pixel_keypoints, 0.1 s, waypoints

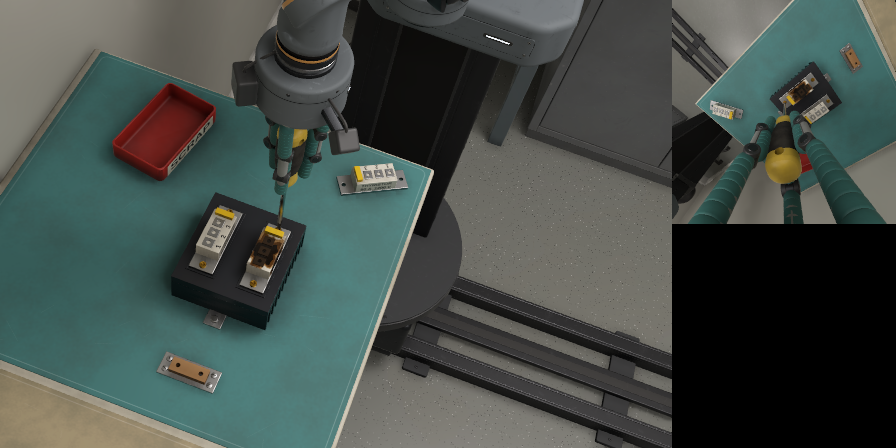R -57 -64 1089, -13 53 84, -28 79 -55, 28. Base. Camera 1915, 14 -54 -83

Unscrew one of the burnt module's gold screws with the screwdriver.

R463321500467408495440429505 B500501500
